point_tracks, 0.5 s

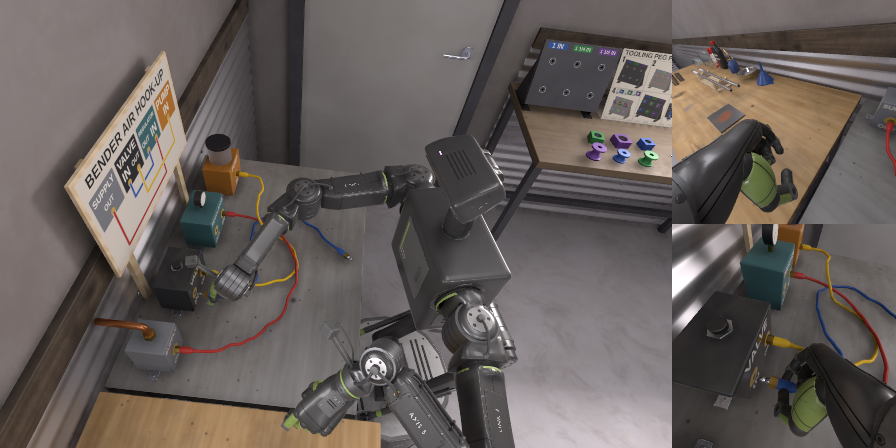R -329 197 1094, -54 66 52, 16 -52 84, 3, tips 16 34 106, 18 58 109, 7 45 62, -10 44 56, -22 42 50. L -76 358 816, -43 36 83, 59 -58 56, 12, tips 17 -27 107, 17 -66 108, 6 -44 74, -10 -40 66, -22 -39 60. Base. Camera 1911, 9 -64 -76
0: (229.7, 269.7, 1.032)
1: (209.6, 299.9, 1.085)
2: (213.1, 294.2, 1.104)
3: (0.016, 0.034, 0.106)
4: (0.018, 0.058, 0.109)
5: (0.007, 0.045, 0.062)
6: (-0.010, 0.044, 0.056)
7: (-0.022, 0.042, 0.050)
10: (320.9, 403.5, 0.717)
11: (301.8, 396.5, 0.826)
12: (291.3, 410.0, 0.807)
13: (0.017, -0.027, 0.107)
14: (0.017, -0.066, 0.108)
15: (0.006, -0.044, 0.074)
16: (-0.010, -0.040, 0.066)
17: (-0.022, -0.039, 0.060)
base: (0.000, 0.000, 0.000)

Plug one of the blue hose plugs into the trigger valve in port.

0: (228.4, 269.9, 1.032)
1: (208.2, 299.2, 1.086)
2: (211.4, 294.1, 1.103)
3: (0.021, 0.060, 0.088)
4: (0.024, 0.031, 0.088)
6: (-0.010, 0.044, 0.055)
10: (320.9, 403.4, 0.717)
11: (301.8, 396.4, 0.826)
12: (291.3, 410.0, 0.807)
14: (0.017, -0.066, 0.107)
16: (-0.010, -0.040, 0.065)
17: (-0.021, -0.039, 0.059)
base: (0.000, 0.000, -0.001)
